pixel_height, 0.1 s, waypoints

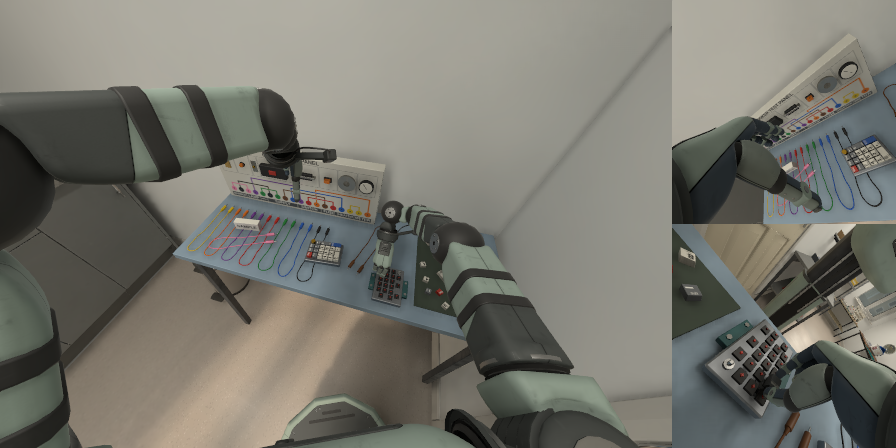R 152 646 388, -1 100 1, -30 0 -95, 9, tips 13 24 105, 13 53 105, 5 37 57, -9 35 51. L -93 324 428, 0 100 0, 13 0 -99, 81, tips 13 10 103, 18 -89 104, 3 -89 105, -11 -90 102. Base. Camera 684, 0 73 68, 100 0 0

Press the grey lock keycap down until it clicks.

R382269044499499500506t500496500i500506500m500500502r500499502 L296183360500500500500 B500500500
